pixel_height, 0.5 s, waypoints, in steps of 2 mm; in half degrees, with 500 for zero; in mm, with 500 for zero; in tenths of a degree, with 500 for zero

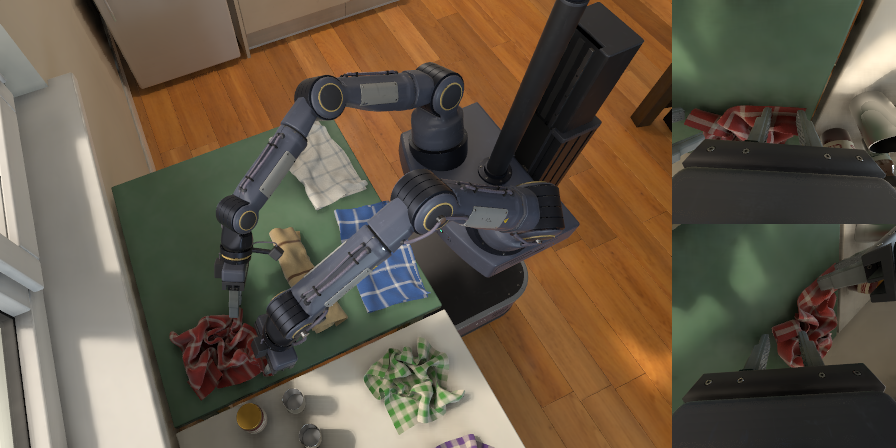R -257 1030 352, -12 78 -62, 9 -61 -79, 41. L -182 1045 235, -34 93 -15, 41 0 -91, 36. Base. Camera 1867, -3 88 48, 100 3 0

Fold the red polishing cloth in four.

R234311418501500500495 L259361410500500500500
